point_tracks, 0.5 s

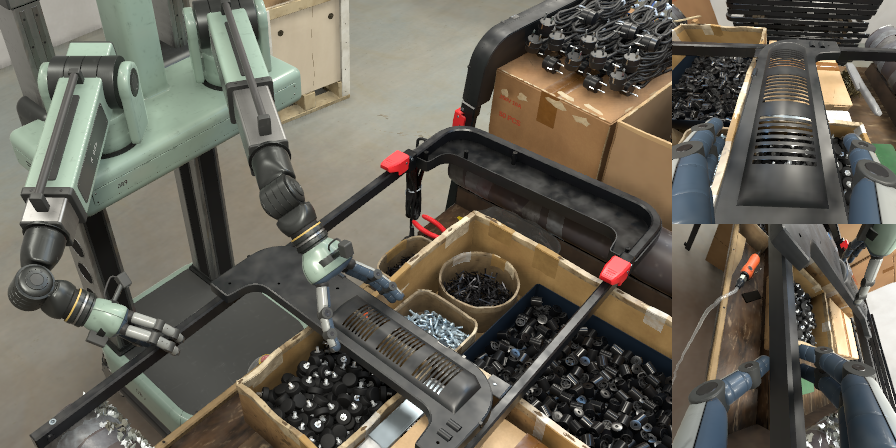R -286 208 1309, 83 43 35, 49 -26 -83, 26, tips 0 -22 145, 12 21 146, -12 21 146. L 47 157 1281, 56 83 2, -70 49 -52, 126, tips 0 75 145, 12 -74 147, -12 -74 147. Camera 1196, -2 -75 -66
0: (103.0, 316.9, 1.267)
1: (164.5, 345.7, 1.328)
2: (172.7, 342.3, 1.290)
3: (0.000, -0.022, 0.145)
4: (0.012, 0.021, 0.146)
5: (-0.012, 0.021, 0.146)
10: (323.0, 257.7, 1.278)
11: (332.9, 341.5, 1.243)
12: (391.9, 293.3, 1.319)
13: (0.000, 0.075, 0.145)
14: (0.012, -0.074, 0.147)
15: (-0.012, -0.074, 0.147)

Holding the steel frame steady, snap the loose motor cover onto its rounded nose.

0: (103.0, 316.8, 1.267)
1: (166.8, 344.7, 1.317)
2: (170.3, 343.2, 1.301)
3: (0.000, 0.009, 0.129)
4: (0.012, -0.004, 0.136)
5: (-0.012, -0.003, 0.137)
10: (325.0, 267.8, 1.291)
11: (334.7, 351.0, 1.255)
12: (393.2, 302.8, 1.331)
